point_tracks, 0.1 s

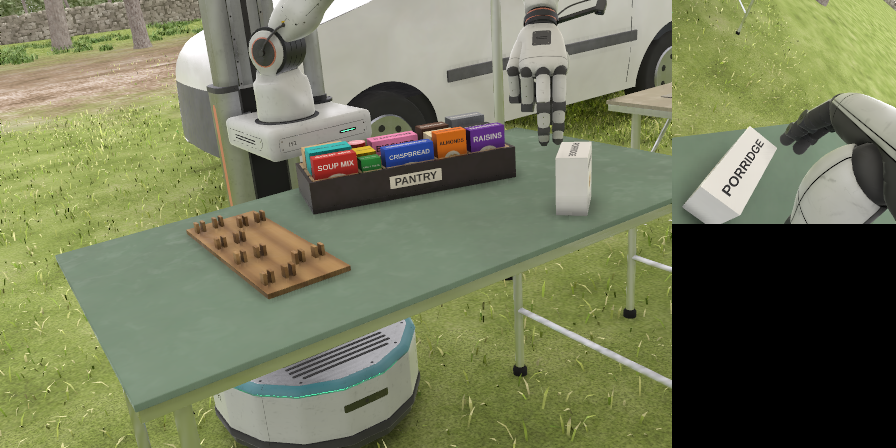R 420 -194 1340, 11 93 35, -29 37 -88, 128, tips 21 -8 176, 33 141 178, 9 141 178, -14 58 93, -30 56 84. Base. Camera 491, -12 -93 -34
0: (550.5, 61.6, 1.298)
1: (551.1, 115.2, 1.405)
2: (549.8, 133.4, 1.275)
3: (0.021, -0.008, 0.176)
4: (0.033, 0.141, 0.178)
5: (0.009, 0.141, 0.178)
6: (-0.014, 0.058, 0.093)
7: (-0.030, 0.056, 0.084)
base: (0.000, 0.000, 0.000)

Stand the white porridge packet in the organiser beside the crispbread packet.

0: (565.9, 64.1, 1.276)
1: (568.1, 118.4, 1.382)
2: (563.4, 137.2, 1.254)
4: (0.034, 0.141, 0.178)
7: (-0.030, 0.055, 0.084)
